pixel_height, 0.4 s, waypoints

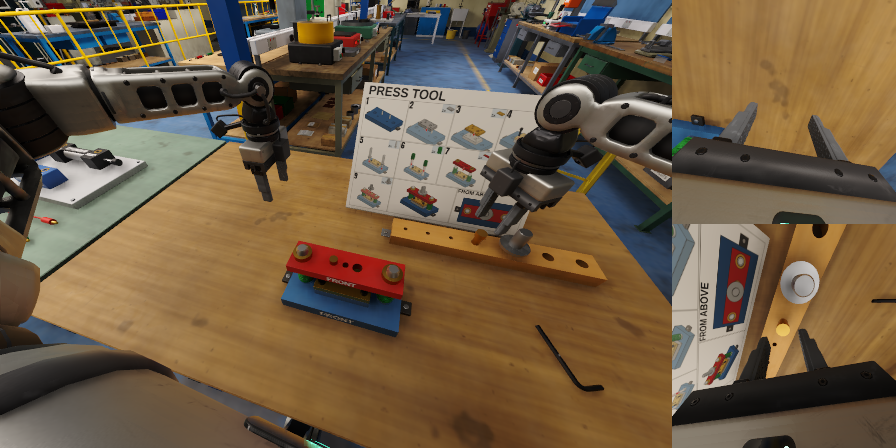R 306 309 312, -1 100 0, 30 0 -95, 40. L -142 316 433, 0 100 0, 28 0 96, 72. Base. Head 19 46. Camera 410, 0 72 70, 100 0 0

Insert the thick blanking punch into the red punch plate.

R481231063500499499500 L275185093 B500500500 E500500
